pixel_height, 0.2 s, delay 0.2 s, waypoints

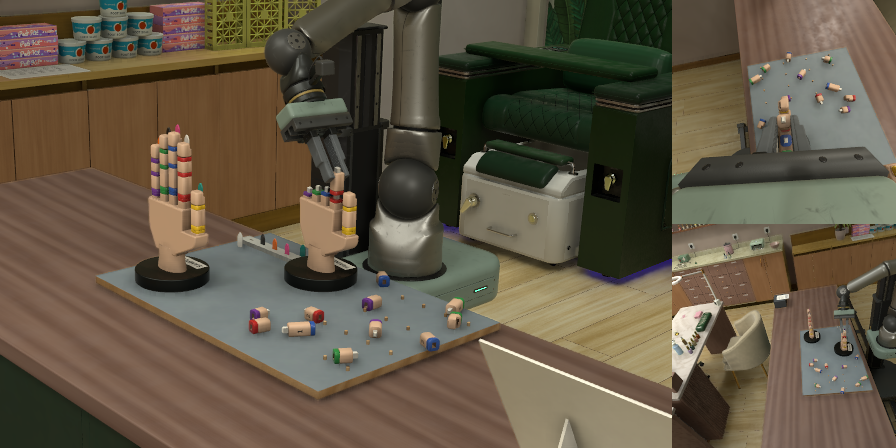R 12 465 1728, 37 77 -52, -81 -1 -59, 18. Base. Camera 670, 1 30 95, 100 -3 0

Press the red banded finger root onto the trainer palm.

R334182189501500501483 B499500500
